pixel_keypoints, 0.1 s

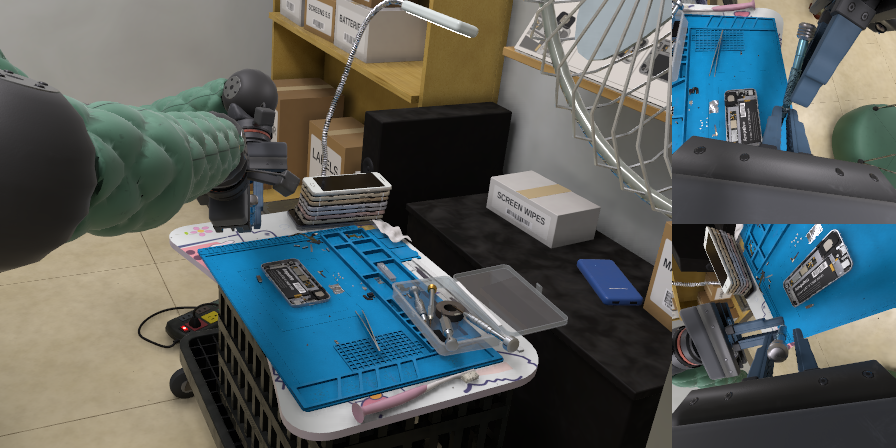R -134 -13 1134, 8 38 92, 5 92 -38, 26. L -129 -6 1175, 4 94 -33, -99 -1 -13, 9. Base. Camera 618, 6 -90 -43

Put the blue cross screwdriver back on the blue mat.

R385419474403453477403497477 L414384500408492500421492499 B500500500
